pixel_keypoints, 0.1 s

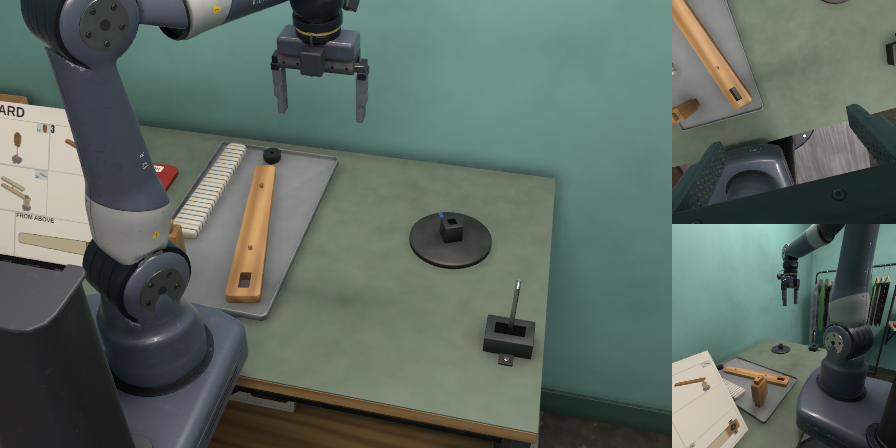R -22 -174 1162, 2 77 64, 97 14 -21, 110. Base. Camera 1008, -2 -77 -64

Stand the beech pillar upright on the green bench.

R476221506438324504520337506 B500500500
